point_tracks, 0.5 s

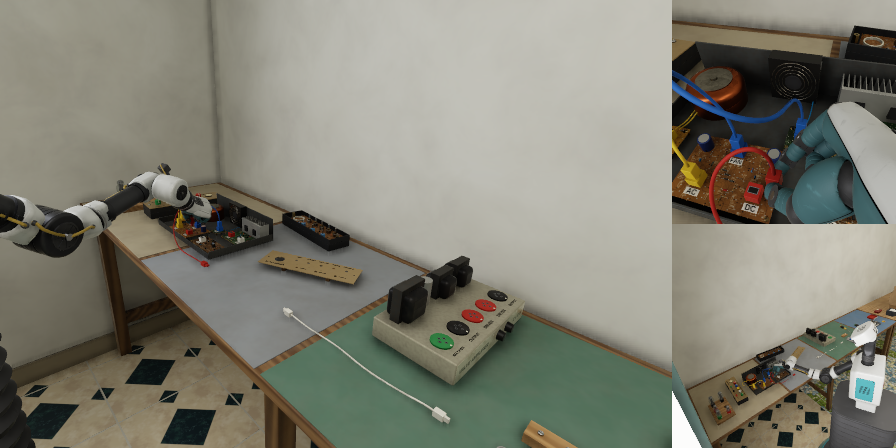R -475 -15 1226, -46 57 68, 73 -19 65, 1, tips 16 35 124, 16 57 125, 7 45 63, -10 43 56, -22 42 51. Base. Camera 522, 5 -93 -35
0: (199.2, 196.0, 1.144)
1: (188.6, 219.1, 1.219)
2: (194.7, 217.9, 1.233)
3: (0.016, 0.035, 0.124)
4: (0.016, 0.057, 0.125)
5: (0.007, 0.045, 0.063)
6: (-0.010, 0.043, 0.056)
7: (-0.022, 0.042, 0.051)
base: (0.000, 0.000, 0.000)

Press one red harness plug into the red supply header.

0: (200.0, 194.7, 1.122)
1: (188.5, 218.4, 1.195)
2: (194.6, 217.1, 1.209)
3: (0.017, 0.048, 0.120)
4: (0.019, 0.042, 0.120)
7: (-0.021, 0.041, 0.051)
